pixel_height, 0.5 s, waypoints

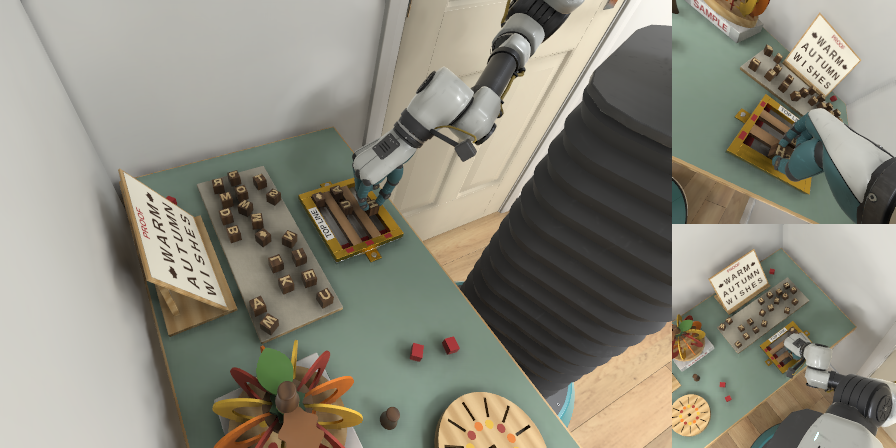R 112 553 505, 0 100 0, -89 0 -45, 6, tips 16 32 124, 16 61 125, 7 45 63, -10 43 56, -22 42 51. Base. Camera 597, 6 78 63, 100 -8 0

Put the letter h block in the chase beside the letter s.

R370203035500500500494t501512497i502488496m500500500r500500500l500500500 B500500500
